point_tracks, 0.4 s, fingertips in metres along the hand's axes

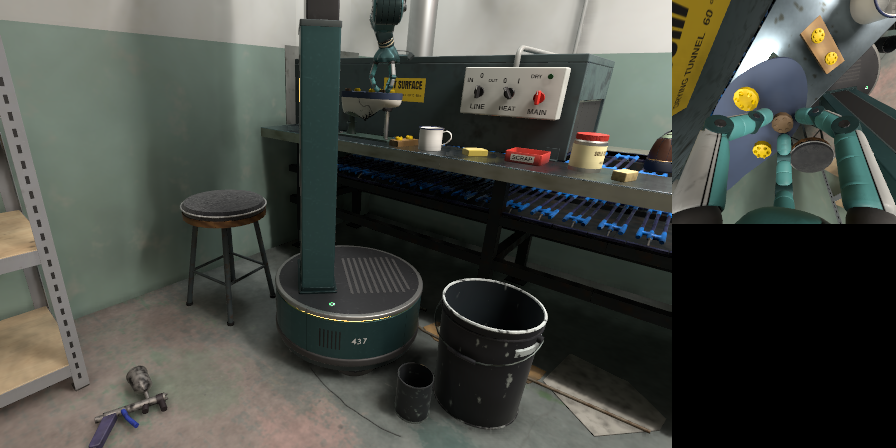R 190 -532 1495, -3 94 35, -56 27 -78, 32, tips 0 -24 152, 21 12 153, -21 12 153. Base. Camera 910, 3 -93 -35
0: (385.8, 54.4, 1.453)
1: (386.4, 87.8, 1.515)
2: (380.2, 87.6, 1.474)
3 thumb: (0.000, -0.024, 0.152)
4 index: (0.021, 0.012, 0.153)
5 middle: (-0.021, 0.012, 0.153)
base: (0.000, 0.000, 0.000)

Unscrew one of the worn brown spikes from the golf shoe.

0: (385.9, 54.0, 1.454)
1: (389.7, 87.5, 1.497)
2: (377.2, 87.1, 1.495)
3 thumb: (0.000, -0.023, 0.153)
4 index: (0.019, 0.011, 0.153)
5 middle: (-0.019, 0.011, 0.153)
